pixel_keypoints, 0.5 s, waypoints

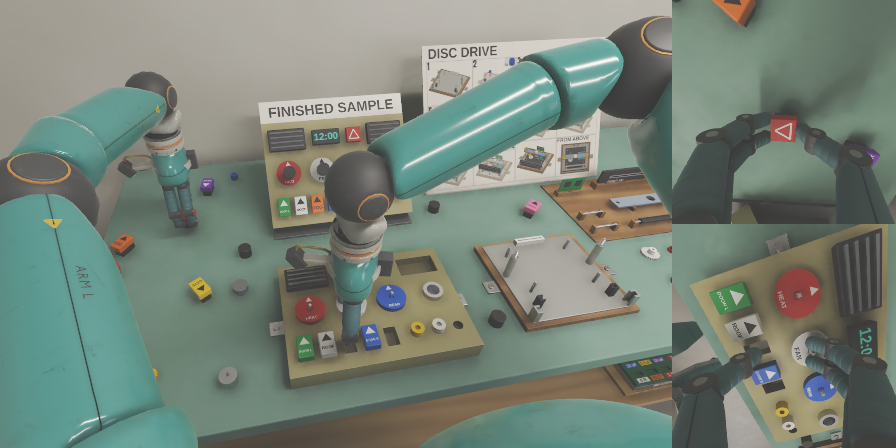R 20 130 556, -2 71 70, 5 -70 71, 47, tips 0 -33 146, 12 31 145, -12 31 145. L -286 -21 751, -2 74 68, -24 -66 71, 24, tips 0 20 145, 12 -21 146, -12 -21 147. Base. Camera 1319, 1 -74 -67

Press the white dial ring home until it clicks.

R525531478519654470520590481t500500500i500502504m500502504 L329363447347444446346457458t500492497i500507498m500507498 B500500500
